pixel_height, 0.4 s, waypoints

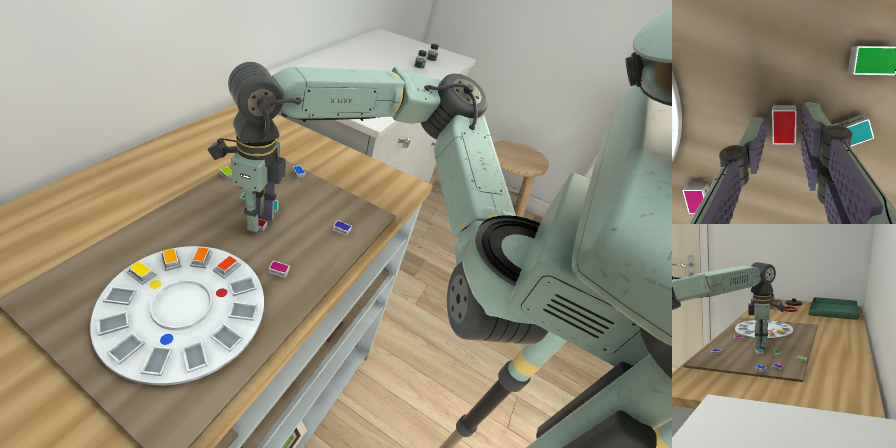R -90 505 555, 0 100 0, 29 0 96, 29. Base. Camera 543, 8 67 74, 99 -12 0

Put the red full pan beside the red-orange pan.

R257217034500500500500 B500500500
